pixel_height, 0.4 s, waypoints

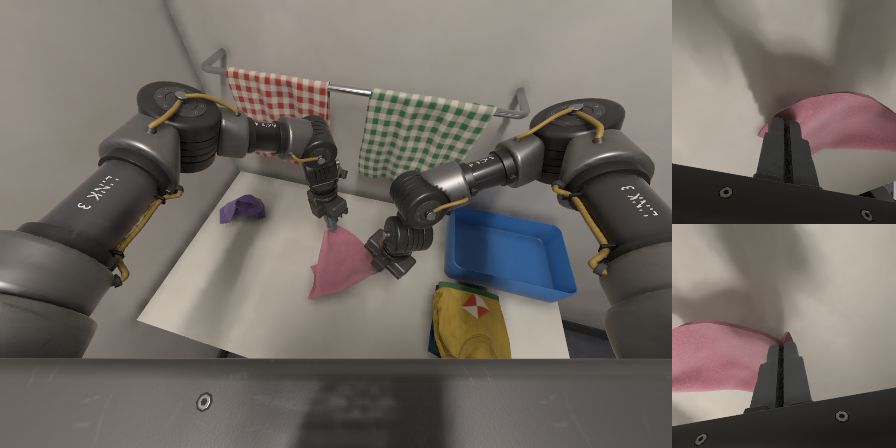R 113 612 277, -12 99 12, 69 17 -71, 3. L -12 609 405, 12 98 -13, 68 -18 -71, 4. Base. Head 0 56. Camera 759, 0 83 56, 100 0 0

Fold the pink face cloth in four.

R384258192499500499497 L331214192501500501498 B500500500
